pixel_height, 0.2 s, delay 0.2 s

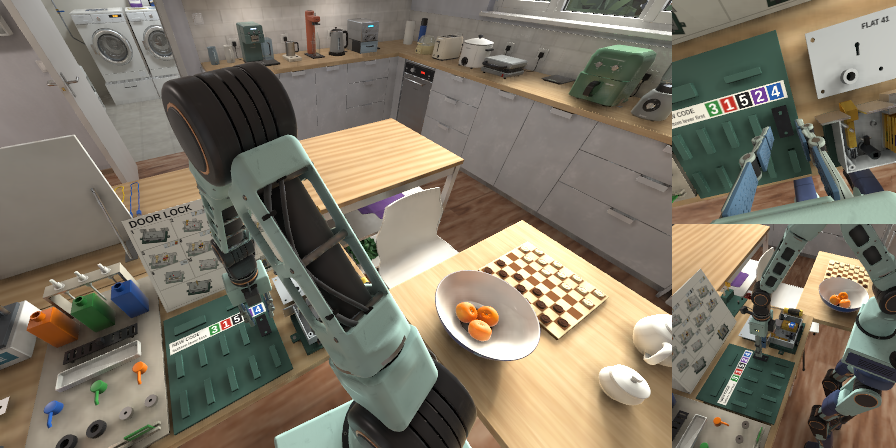R -210 694 368, 1 100 -1, 88 0 48, 40. Base. Camera 771, 0 69 73, 100 0 0

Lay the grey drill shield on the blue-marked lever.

R259315066500500501500
